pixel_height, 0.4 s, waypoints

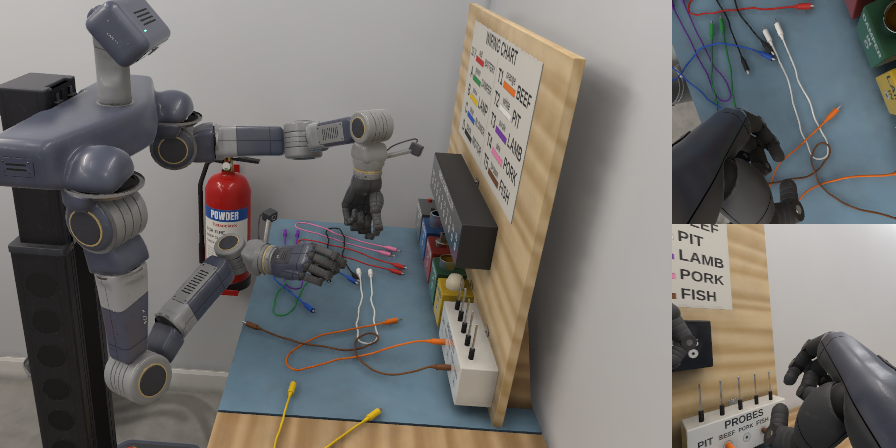R 54 593 1082, 93 37 0, 27 -68 -68, 11, tips 18 28 106, 18 65 108, 6 44 74, -10 40 66, -21 39 59. L 116 564 1175, 14 79 -60, 19 -62 -76, 10, tips 18 -29 107, 18 -64 108, 6 -43 74, -10 -41 66, -21 -39 59. Base. Camera 786, 3 41 91, 100 -7 0

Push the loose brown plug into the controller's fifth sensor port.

R343270193500500500499t500500500i500500500m500500501r500500499l501500500 L373238221500500500500t500500500i501500499m500500500r500500500l501500499 B483491500
